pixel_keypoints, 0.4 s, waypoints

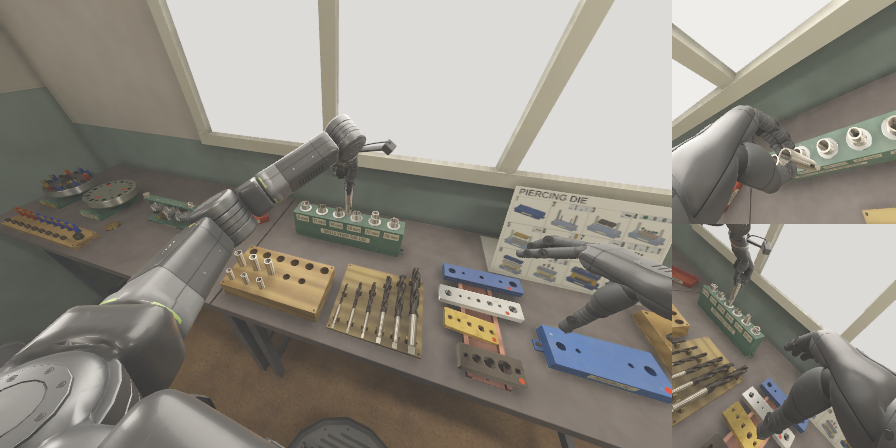R 337 100 360, -18 48 86, -14 -88 46, 96, tips 15 -12 123, 21 106 124, 4 106 125, -13 107 122, -28 104 102. L 41 -109 693, 0 76 65, -6 65 -75, 14, tips 14 -31 124, 24 -60 125, 5 -60 125, -10 -43 56, -22 -42 51. Base. Head 21 41. Camera 626, 0 -76 -66

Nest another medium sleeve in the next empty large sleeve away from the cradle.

R810554496729651498688541498 L525387547522444551522439535t502480493i498511496m500509496r500500500l501500500 B500500500 E500500
